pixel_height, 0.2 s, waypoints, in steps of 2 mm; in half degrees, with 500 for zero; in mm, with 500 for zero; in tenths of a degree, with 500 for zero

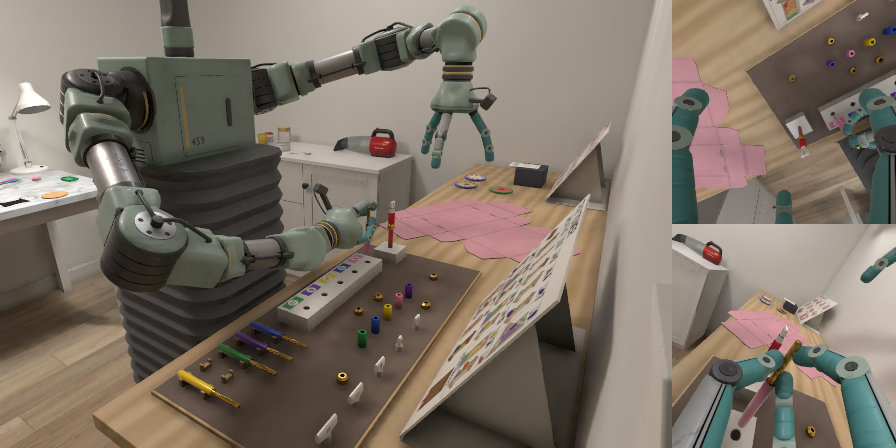R 70 313 899, 57 0 82, 82 0 -57, 14, tips 0 -9 147, 15 9 146, -15 9 146. L 241 179 888, 0 100 0, -54 0 -84, 142, tips 0 82 147, 71 -41 147, -71 -41 147. Base. Camera 1274, 0 35 94, 100 0 0

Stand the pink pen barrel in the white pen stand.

R365219473501500498486t500508496i499493498m501494498 L449154548500500500500 B500500500
